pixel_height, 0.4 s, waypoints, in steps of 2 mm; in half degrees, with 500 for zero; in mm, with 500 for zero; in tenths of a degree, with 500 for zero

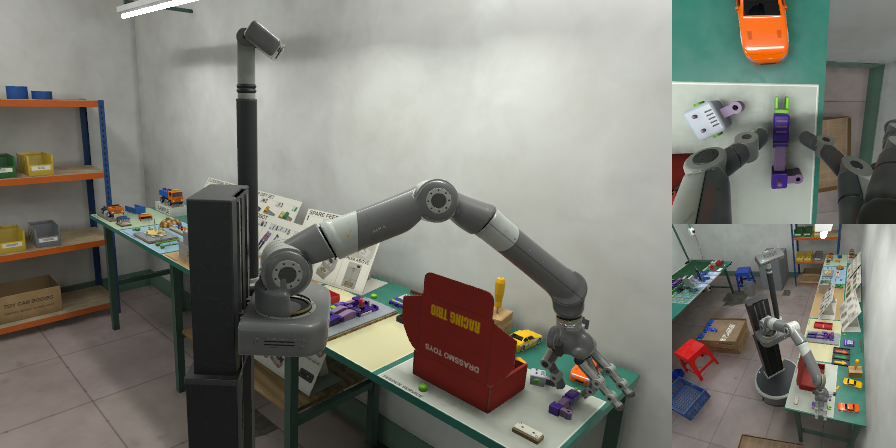R 634 709 1173, 20 98 3, 64 -11 -76, 41, tips 0 -33 176, 30 125 157, 0 31 178, -30 125 156. Base. Camera 1558, 1 24 97, 100 -3 0

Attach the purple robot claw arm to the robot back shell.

R571390417500500500501t500500500i500500500m500500500r500501500 B500500500
